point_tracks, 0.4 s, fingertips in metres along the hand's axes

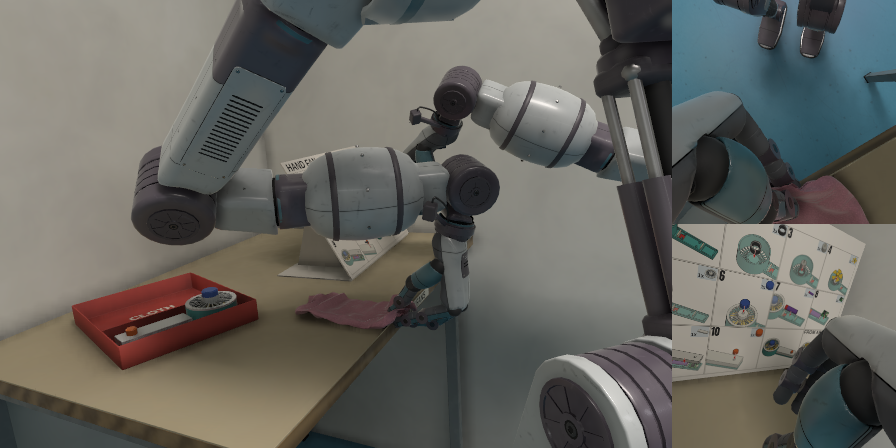R 192 -57 1124, 8 97 22, -38 -17 91, 32, tips 22 32 153, 30 84 155, 6 84 154. L 115 156 875, -67 54 51, -58 -81 10, 0, tips 20 -48 154, 30 -65 156, 6 -64 154. Base. Camera 358, -8 -97 -21
0: (418.3, 143.6, 1.098)
1: (427.2, 199.1, 1.101)
2: (414.7, 196.1, 1.148)
3 thumb: (0.022, 0.032, 0.153)
4 index: (0.030, 0.084, 0.155)
5 middle: (0.006, 0.084, 0.154)
10: (455.6, 279.2, 0.814)
11: (397.7, 308.0, 0.875)
12: (404.6, 317.5, 0.874)
13 thumb: (0.020, -0.048, 0.154)
14 index: (0.030, -0.065, 0.156)
15 middle: (0.006, -0.064, 0.154)
base: (0.000, 0.000, 0.000)

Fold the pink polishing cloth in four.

0: (418.4, 143.5, 1.097)
1: (427.3, 199.0, 1.101)
2: (414.8, 196.0, 1.148)
3 thumb: (0.021, 0.031, 0.154)
5 middle: (0.006, 0.085, 0.154)
10: (455.3, 275.7, 0.813)
11: (397.3, 304.8, 0.874)
12: (404.2, 314.3, 0.872)
13 thumb: (0.022, -0.061, 0.150)
14 index: (0.029, -0.057, 0.153)
15 middle: (0.006, -0.062, 0.153)
